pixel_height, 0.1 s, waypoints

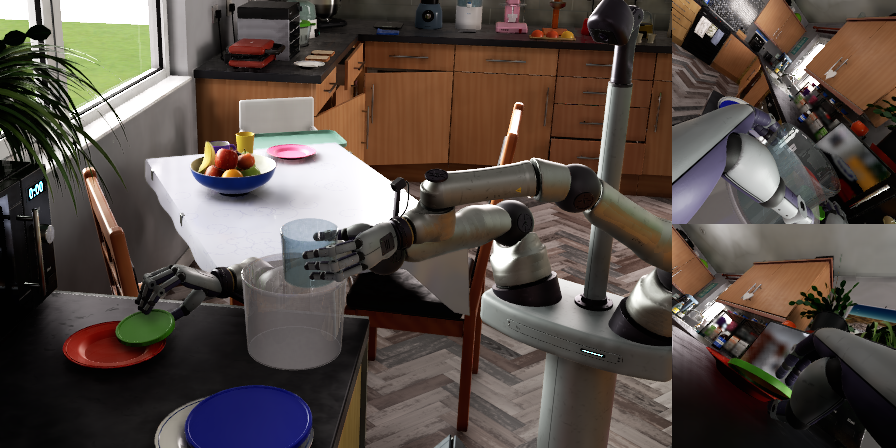R -347 808 1656, -70 52 -49, -40 -85 -33, 30, tips 16 28 137, 25 75 138, 5 74 138, -14 76 134. L -27 645 1610, -97 20 13, 13 -2 99, 97, tips 16 7 137, 28 -108 138, 5 -106 138, -16 -103 134. Camera 846, 1 35 94, 100 -1 0

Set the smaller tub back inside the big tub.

R153313038500500500502t500499500i500501500m500502500r500501500 L316247201499499500485t501460502i501527501m500515499r496504500
